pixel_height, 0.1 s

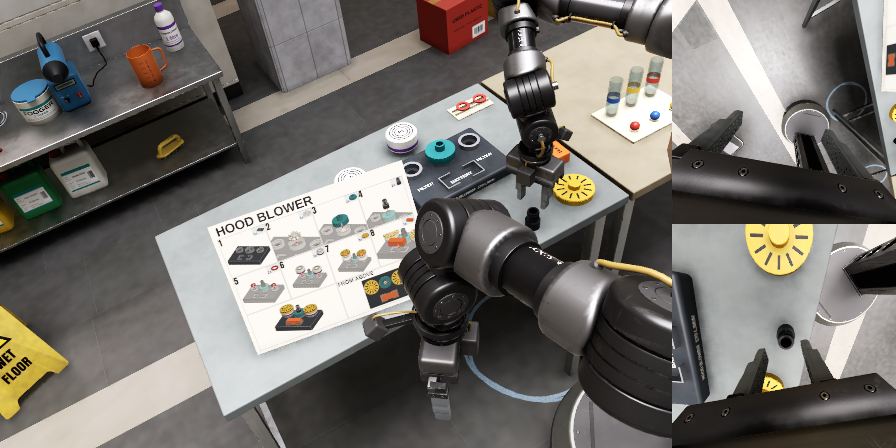R 250 1011 971, 1 100 0, 73 0 -68, 46. L 8 782 435, 0 100 0, 22 0 97, 110. Base. Camera 1100, -14 71 69, 98 19 0

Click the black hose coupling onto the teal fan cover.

R532201078 L446371318 B500500500
